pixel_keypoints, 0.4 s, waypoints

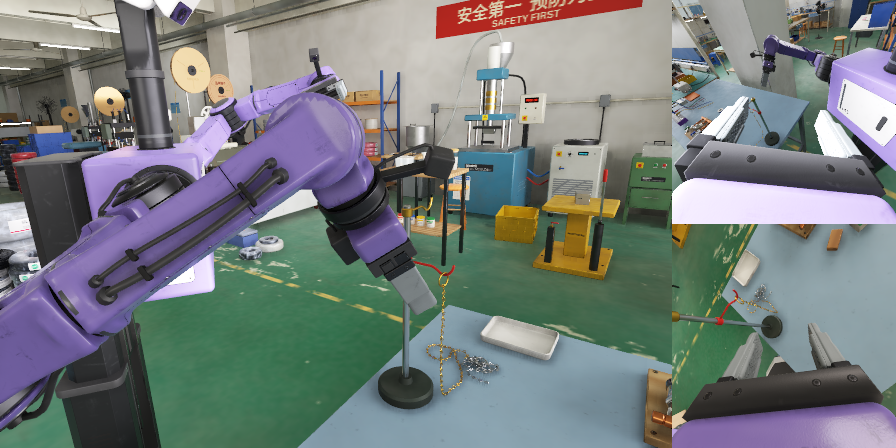R 86 65 470, 49 66 56, 21 54 -82, 65. L -38 -274 900, -4 50 -86, -91 34 24, 94. Camera 494, -4 -96 -26

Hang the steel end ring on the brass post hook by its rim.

R492501362534562417568676342 L486301500
